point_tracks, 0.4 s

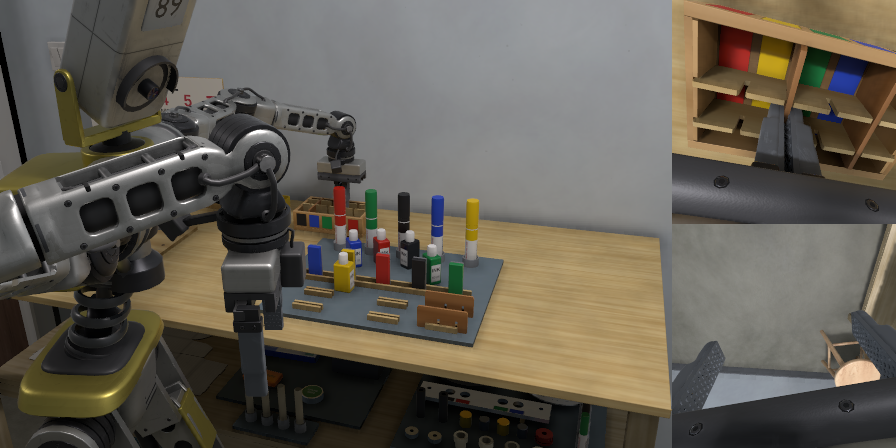R -72 127 734, 4 92 38, 6 -39 92, 110. L 17 -44 1800, 4 92 39, -93 -11 35, 3. Base. Camera 1524, -4 -92 -38
0: (255.1, 240.0, 0.688)
1: (254.3, 385.4, 0.674)
2: (273.0, 315.4, 0.794)
10: (340.3, 159.6, 1.754)
11: (337.7, 204.9, 1.804)
12: (346.2, 205.9, 1.796)
base: (0.000, 0.000, 0.000)

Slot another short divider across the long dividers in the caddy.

10: (340.3, 159.6, 1.754)
11: (335.8, 204.8, 1.806)
12: (348.1, 206.1, 1.795)
